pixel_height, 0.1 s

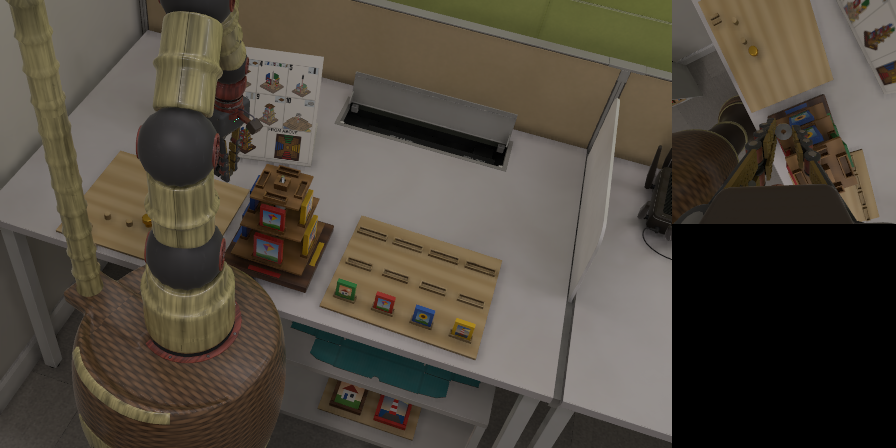R -132 1191 1268, -1 100 -1, 61 2 79, 25. Base. Camera 1454, 7 73 68, 100 -9 0

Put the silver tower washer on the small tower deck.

R251162281500478499490
